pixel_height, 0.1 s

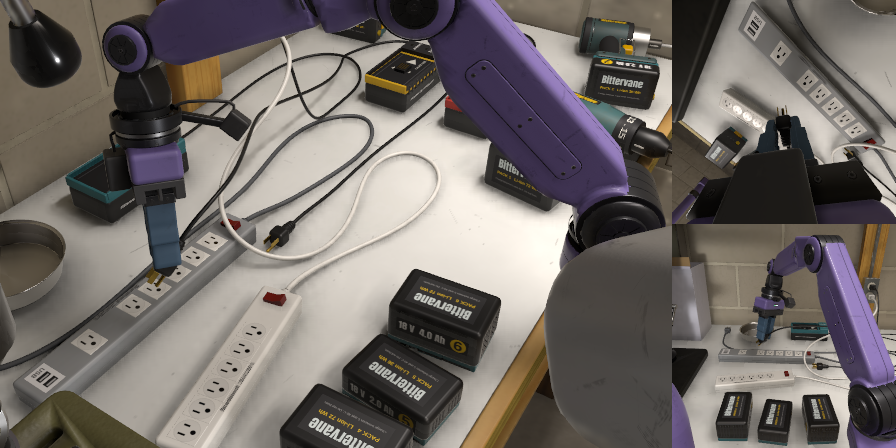R -180 523 612, 3 97 -24, -33 24 91, 21. Camera 649, 0 62 78, 100 0 0

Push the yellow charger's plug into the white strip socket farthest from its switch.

R166282118506519476479
